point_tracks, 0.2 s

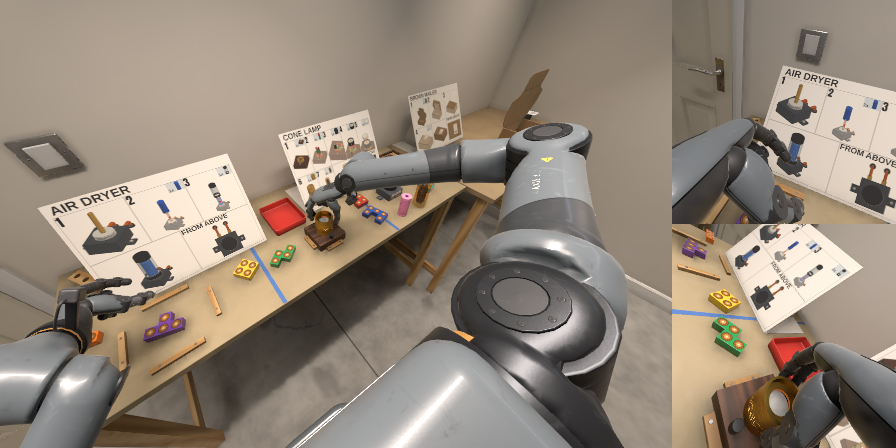R -39 -21 736, -1 70 71, -96 -20 20, 63, tips 17 7 124, 27 87 125, 6 86 125, -13 40 67. L -415 138 460, 21 0 98, 95 22 -21, 29, tips 16 -15 123, 26 -77 125, 6 -44 74, -13 -40 66. Base. Head -33 45. Camera 592, 0 -71 -71
0: (321.9, 186.7, 0.651)
1: (335.4, 219.1, 0.728)
2: (311.4, 214.1, 0.744)
3: (0.017, 0.007, 0.124)
4: (0.027, 0.087, 0.125)
5: (0.006, 0.086, 0.125)
6: (-0.013, 0.040, 0.067)
10: (46.5, 313.3, 0.342)
11: (141.8, 293.5, 0.454)
12: (123.5, 286.9, 0.465)
13: (0.016, -0.015, 0.123)
14: (0.026, -0.077, 0.125)
15: (0.006, -0.044, 0.074)
16: (-0.013, -0.040, 0.066)
base: (0.000, 0.000, 0.000)
head: (-0.581, 0.783)

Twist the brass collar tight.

0: (321.6, 186.8, 0.650)
1: (335.5, 216.6, 0.736)
2: (310.3, 216.8, 0.735)
5: (0.006, 0.087, 0.125)
6: (-0.013, 0.041, 0.067)
10: (46.7, 313.3, 0.343)
11: (141.8, 293.5, 0.455)
12: (123.7, 286.9, 0.465)
16: (-0.013, -0.041, 0.066)
head: (-0.578, 0.783)
